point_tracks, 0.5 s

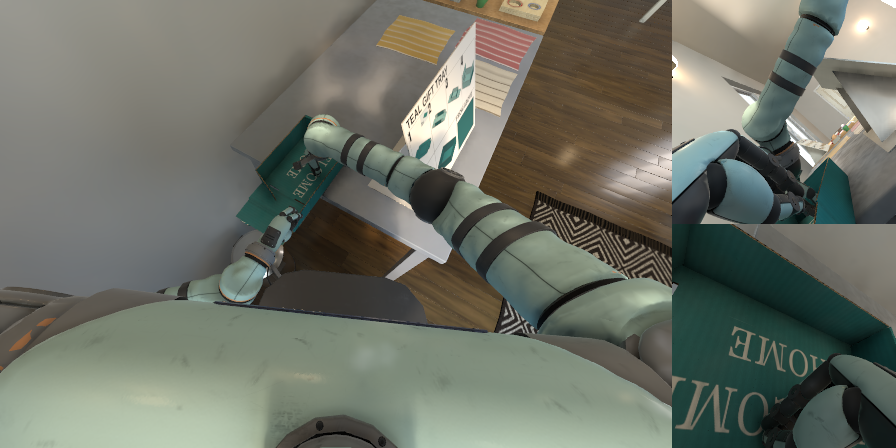R -63 -163 707, 10 58 81, -42 -71 56, 0, tips 10 30 103, 18 36 103, 4 39 103. L -97 -16 558, 32 -35 88, -29 85 44, 0, tips 13 -36 104, 18 -44 105, 4 -41 105. Base. Head 6 63. Camera 1400, -1 -39 -92
0: (307.1, 137.7, 0.610)
1: (316.1, 173.2, 0.701)
2: (313.8, 169.5, 0.712)
3: (0.010, 0.030, 0.103)
4: (0.018, 0.036, 0.103)
5: (0.004, 0.039, 0.103)
10: (268.1, 236.0, 0.452)
11: (295.3, 220.0, 0.562)
12: (297.1, 213.1, 0.553)
13: (0.013, -0.036, 0.104)
14: (0.018, -0.044, 0.105)
15: (0.004, -0.041, 0.105)
base: (0.000, 0.000, 0.000)
head: (0.099, 1.100)

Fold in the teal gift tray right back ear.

0: (307.6, 139.6, 0.614)
1: (316.6, 174.7, 0.706)
2: (314.3, 171.0, 0.717)
3: (0.012, 0.031, 0.102)
4: (0.018, 0.040, 0.104)
5: (0.003, 0.041, 0.104)
10: (285.9, 239.6, 0.506)
11: (307.8, 224.4, 0.616)
12: (309.6, 218.2, 0.607)
13: (0.013, -0.039, 0.103)
14: (0.018, -0.042, 0.105)
15: (0.004, -0.040, 0.105)
